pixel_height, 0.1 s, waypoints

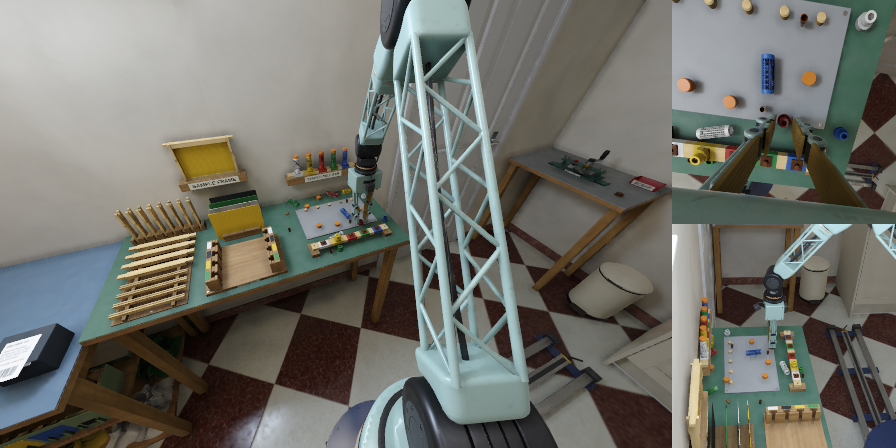R 119 666 820, 0 100 -1, 93 0 37, 32. Camera 710, 0 66 75, 100 0 0

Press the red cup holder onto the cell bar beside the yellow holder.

R360217034501500500499
